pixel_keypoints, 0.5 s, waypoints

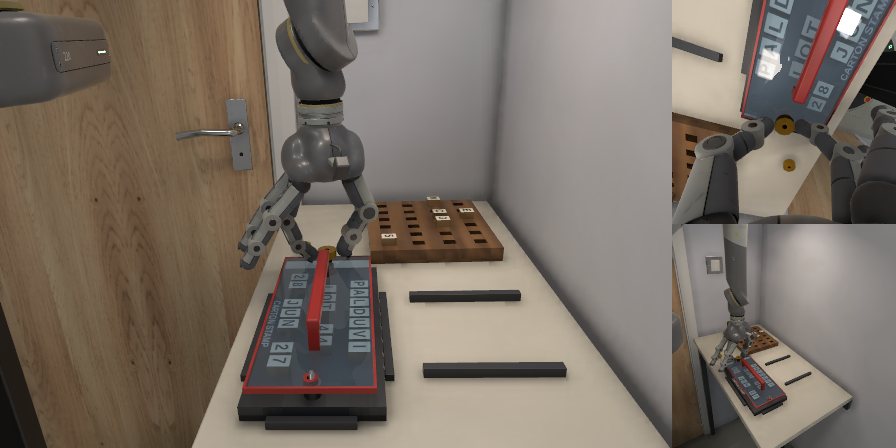R -13 30 726, 4 93 36, -97 12 -19, 27, tips 0 -26 176, 30 115 164, 0 25 178, -30 115 165. Camera 354, -4 -93 -36

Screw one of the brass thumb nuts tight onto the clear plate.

R486410499498527502483534496t500511496i500503498m500483494r500503497
